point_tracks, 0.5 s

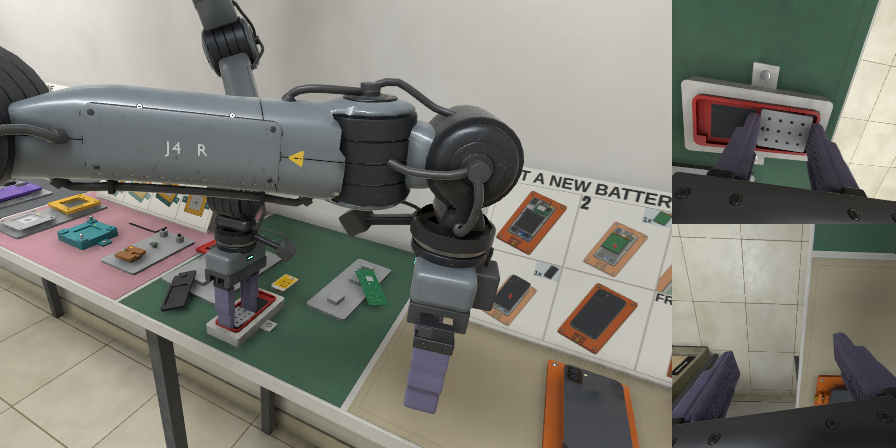R 90 134 409, -6 90 42, 26 -39 88, 94. L -167 149 693, -7 93 35, -46 28 -84, 47. Base. Camera 470, 6 -90 -43
0: (445.7, 252.1, 0.358)
1: (420.0, 400.3, 0.359)
2: (427.8, 321.7, 0.459)
10: (235.8, 245.8, 0.651)
11: (223.2, 319.6, 0.665)
12: (249.4, 301.4, 0.721)
base: (0.000, 0.000, 0.000)

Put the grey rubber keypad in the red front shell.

0: (445.7, 252.0, 0.358)
1: (420.1, 400.1, 0.359)
2: (427.8, 321.6, 0.459)
10: (237.2, 247.1, 0.650)
11: (220.3, 322.7, 0.659)
12: (252.2, 300.2, 0.728)
